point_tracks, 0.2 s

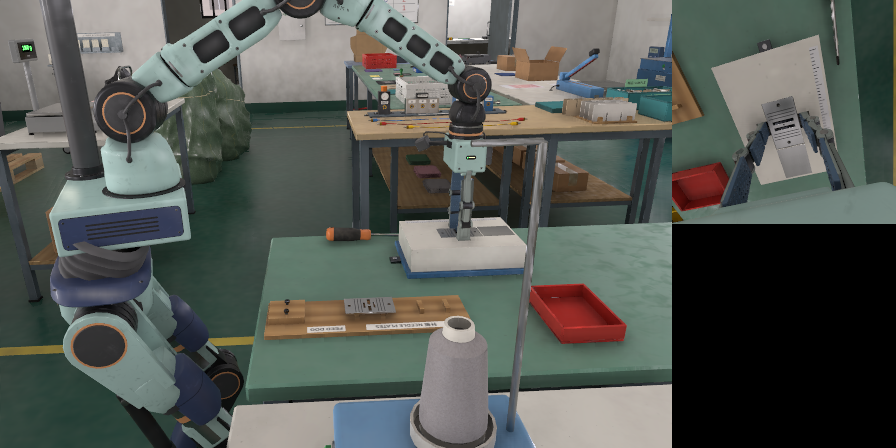R 253 2 1103, 2 94 35, -4 -35 94, 57. Base. Camera 480, -2 -93 -36
0: (462.3, 166.8, 1.060)
1: (463.3, 230.6, 1.067)
2: (453.7, 217.4, 1.138)
base: (0.000, 0.000, 0.000)

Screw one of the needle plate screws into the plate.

0: (461.5, 162.5, 1.057)
1: (460.2, 223.0, 1.081)
2: (455.0, 216.7, 1.116)
